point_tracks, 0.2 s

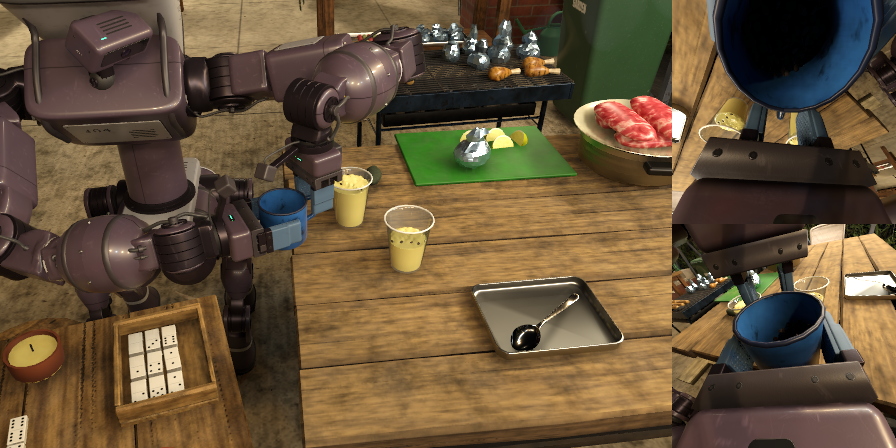R -87 -10 991, 90 -26 35, 44 51 -74, 77. L -37 -44 1019, 1 81 58, -57 -48 67, 36. Camera 684, -1 -82 -57
0: (212.1, 236.6, 0.948)
1: (271.8, 203.0, 1.026)
2: (293.6, 232.5, 0.955)
10: (311.2, 134.2, 0.949)
11: (304.5, 190.2, 1.037)
12: (322.4, 204.9, 1.000)

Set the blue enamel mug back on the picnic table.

0: (211.9, 236.6, 0.948)
1: (272.7, 204.4, 1.023)
2: (292.3, 230.9, 0.958)
10: (311.2, 138.8, 0.954)
11: (304.6, 194.3, 1.042)
12: (322.5, 209.0, 1.005)
